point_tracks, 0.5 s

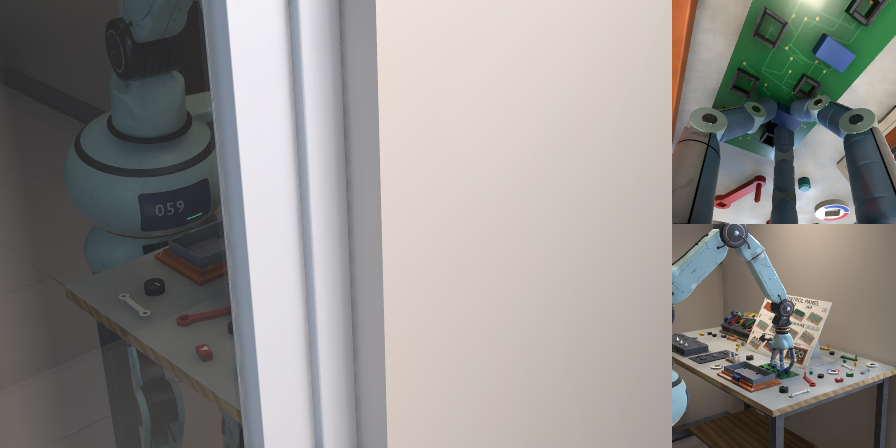R -96 84 1859, 5 90 43, 62 31 -72, 14, tips 0 -15 146, 13 7 145, -13 8 145. Base. Camera 905, -4 -90 -44
0: (271.5, 208.3, 1.806)
1: (270.9, 270.2, 1.871)
2: (283.0, 277.3, 1.846)
3: (0.000, -0.015, 0.146)
4: (0.013, 0.007, 0.145)
5: (-0.013, 0.008, 0.145)
base: (0.000, 0.000, 0.000)

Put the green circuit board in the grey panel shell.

0: (263.4, 174.3, 1.791)
1: (265.6, 239.3, 1.850)
2: (272.6, 243.3, 1.836)
3: (0.000, -0.012, 0.145)
4: (0.009, 0.006, 0.144)
5: (-0.009, 0.007, 0.144)
